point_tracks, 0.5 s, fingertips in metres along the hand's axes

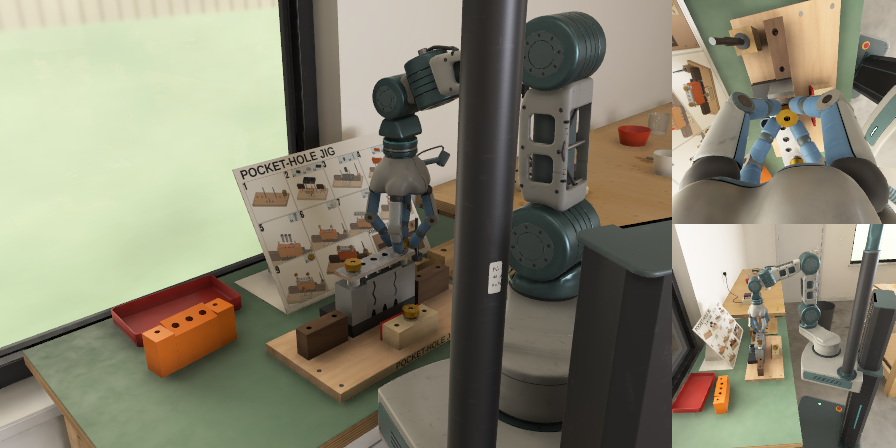R 118 26 1172, 4 93 38, -25 37 -89, 24, tips 0 -18 157, 23 0 157, 0 25 157, -19 0 157. Base. Camera 609, -4 -93 -37
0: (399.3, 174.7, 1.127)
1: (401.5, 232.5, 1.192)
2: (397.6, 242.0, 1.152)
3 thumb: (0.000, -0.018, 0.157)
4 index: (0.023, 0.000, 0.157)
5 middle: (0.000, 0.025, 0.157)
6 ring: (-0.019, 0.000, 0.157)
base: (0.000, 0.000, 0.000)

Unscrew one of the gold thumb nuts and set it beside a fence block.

0: (398.1, 175.1, 1.122)
1: (394.7, 235.2, 1.179)
2: (401.8, 240.8, 1.154)
3 thumb: (0.000, -0.009, 0.153)
4 index: (0.008, 0.000, 0.151)
5 middle: (-0.002, 0.011, 0.151)
6 ring: (-0.003, 0.000, 0.149)
